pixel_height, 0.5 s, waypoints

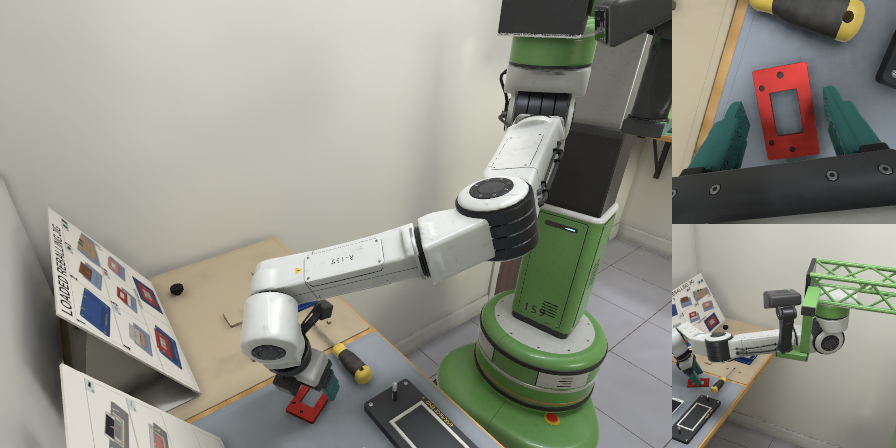R -59 594 521, 19 91 38, 89 0 -46, 70. Base. Camera 630, -1 47 88, 100 3 0

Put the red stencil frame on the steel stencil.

R314386019500499500500 B500500500
